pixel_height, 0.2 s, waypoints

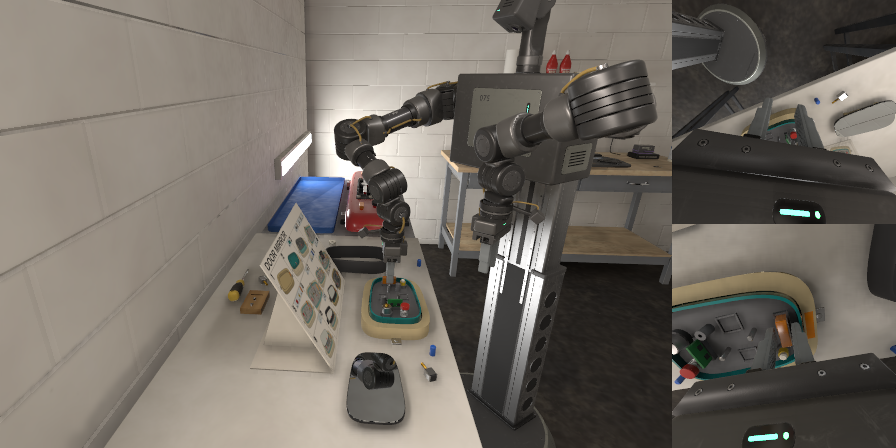R 161 562 1046, 0 100 0, 7 0 100, 22. L 354 412 829, 0 100 -1, -66 -1 -75, 32. Base. Camera 625, 0 35 94, 100 0 0

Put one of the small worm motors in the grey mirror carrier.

R390259118500500500500 L487263213500500500500 B500500500
